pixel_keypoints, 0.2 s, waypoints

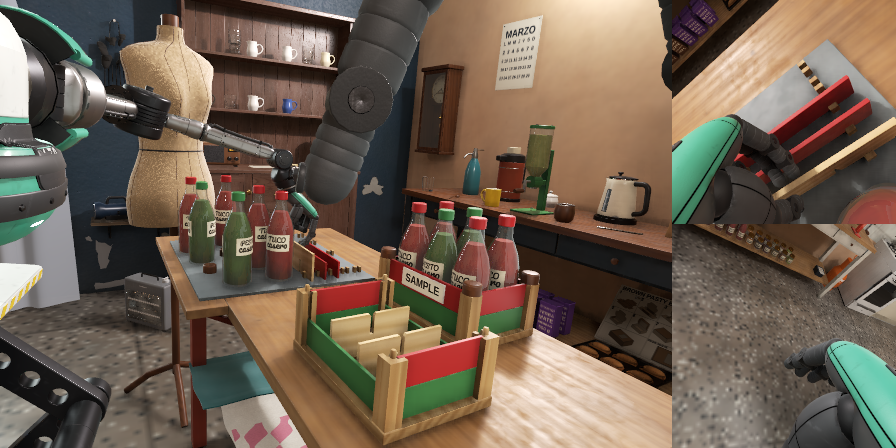R 57 -13 121, -7 97 21, 100 7 -3, 96, tips 15 -12 123, 21 106 124, 4 106 125, -13 107 122, -28 104 102. L -104 48 1144, -29 95 7, -84 -22 -50, 14, tips 15 -32 125, 24 -61 126, 6 -61 125, -10 -40 66, -21 -40 59. Base. Camera 368, 6 -98 -21

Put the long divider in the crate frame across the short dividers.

R794039497t500500500i500500500m500500500r500500500 L473465502454529502465531502t500500500i500500500m500500500r500500500l499500499 B500500500
